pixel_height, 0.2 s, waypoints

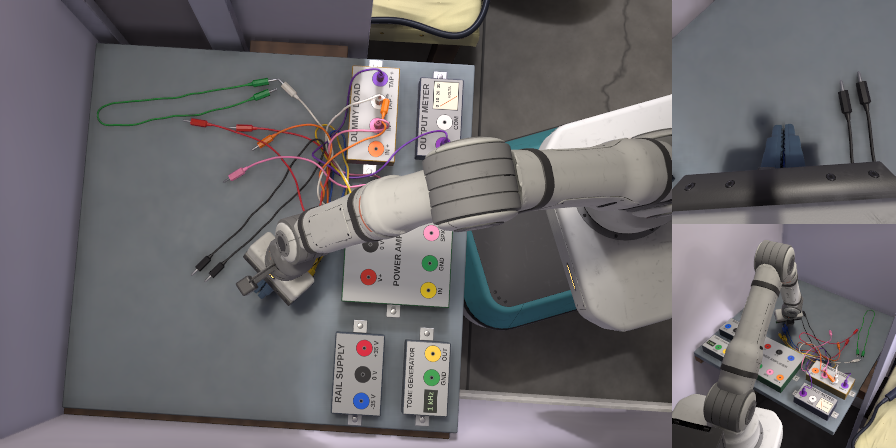R -135 1409 24, -36 87 -33, -68 0 73, 2. Base. Camera 1427, -1 100 10, 100 1 0

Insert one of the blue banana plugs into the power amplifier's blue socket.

R260286019500500500498 B500500500
